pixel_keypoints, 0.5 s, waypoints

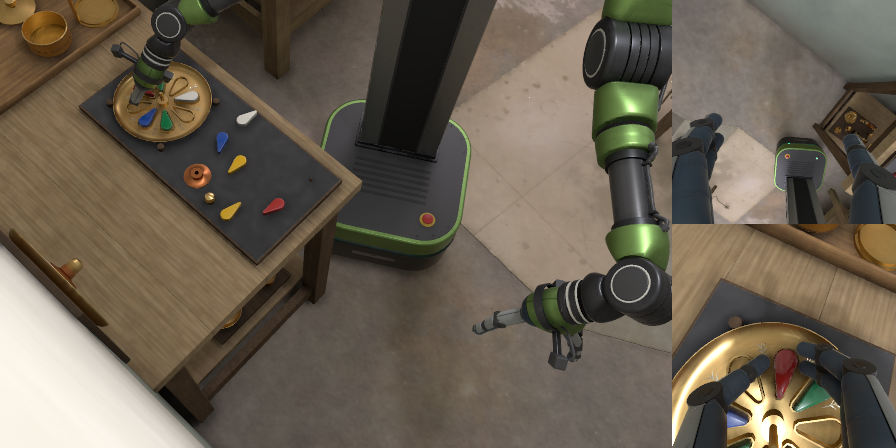R -446 -312 1454, -48 12 87, 25 -93 27, 30, tips 0 -24 145, 12 22 147, -12 23 147. L 301 179 1011, -8 49 87, -98 -22 3, 126, tips 0 75 145, 12 -74 147, -12 -74 147. Base. Camera 1264, 7 -41 -91

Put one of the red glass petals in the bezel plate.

R318261477301306477309273479t500497500i500503500m500501499 L718627500644653500735684500 B500500500
